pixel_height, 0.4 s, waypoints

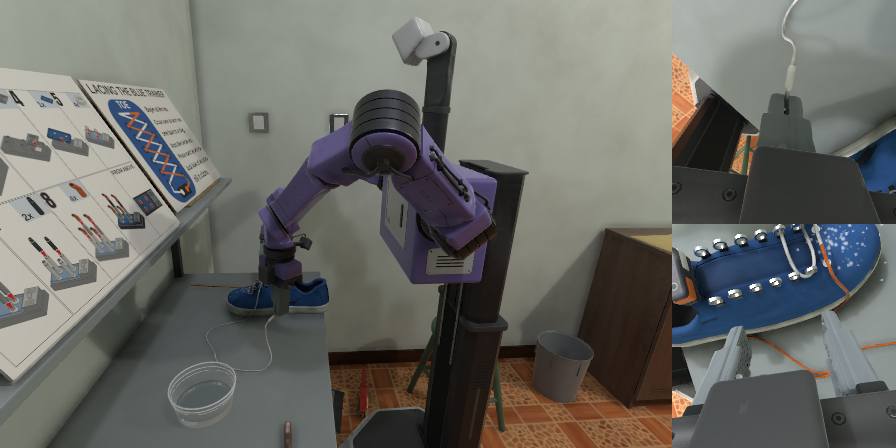R -183 466 1002, -5 79 -61, -99 4 12, 60. L -114 435 704, -1 100 -1, -71 0 71, 2. Base. Camera 567, 1 31 95, 100 -2 0

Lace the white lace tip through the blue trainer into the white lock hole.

R272264099499493505500 L281320041507449496498 B500500499
